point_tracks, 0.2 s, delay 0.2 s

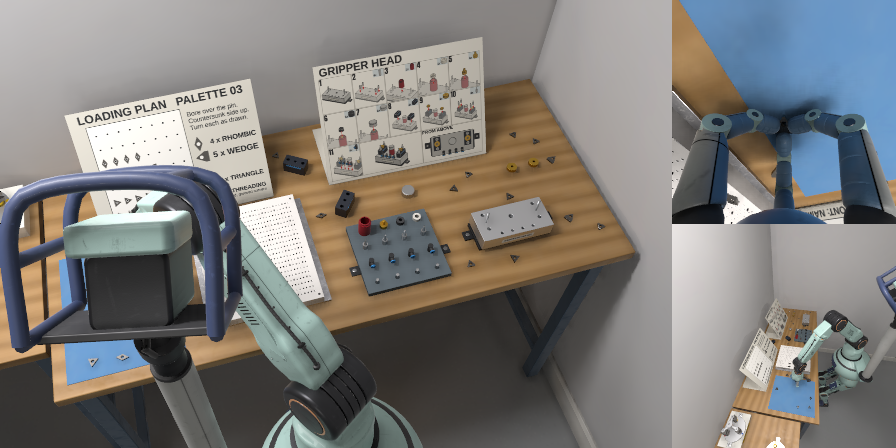R -387 173 1582, 0 56 83, -80 -49 33, 11, tips 0 -14 132, 12 7 132, -11 7 132. Base. Camera 1409, -1 -56 -83
0: (152.5, 272.7, 1.482)
1: (169.1, 302.7, 1.577)
2: (159.3, 295.5, 1.587)
3: (0.000, -0.014, 0.132)
4: (0.012, 0.007, 0.132)
5: (-0.011, 0.007, 0.132)
base: (0.000, 0.000, 0.000)

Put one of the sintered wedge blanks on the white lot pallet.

0: (159.4, 262.3, 1.469)
1: (173.2, 292.4, 1.564)
2: (168.2, 286.5, 1.573)
3: (0.000, -0.010, 0.130)
4: (0.007, 0.004, 0.129)
5: (-0.006, 0.004, 0.129)
